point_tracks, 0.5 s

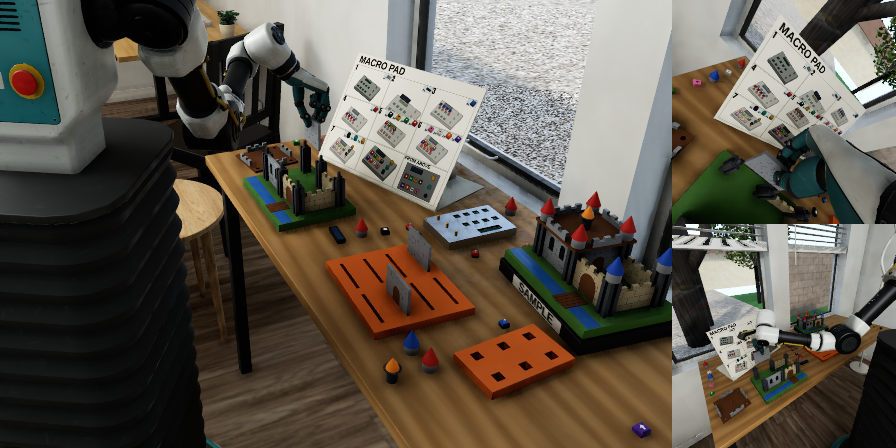R -58 -247 1539, 5 91 40, 89 -22 40, 2, tips 15 38 124, 24 55 125, 7 55 125, -10 43 56, -22 42 51. Base. Camera 728, 0 -87 -50
0: (307.7, 69.5, 1.490)
1: (306.9, 120.7, 1.535)
2: (315.1, 119.3, 1.543)
3: (0.015, 0.038, 0.124)
4: (0.024, 0.055, 0.125)
5: (0.007, 0.055, 0.125)
6: (-0.010, 0.043, 0.056)
7: (-0.022, 0.042, 0.051)
base: (0.000, 0.000, 0.000)

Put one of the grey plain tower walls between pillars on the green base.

0: (307.7, 77.5, 1.499)
1: (307.5, 128.3, 1.543)
2: (315.0, 126.9, 1.551)
3: (0.016, 0.050, 0.121)
4: (0.022, 0.050, 0.124)
5: (0.006, 0.049, 0.123)
7: (-0.021, 0.041, 0.052)
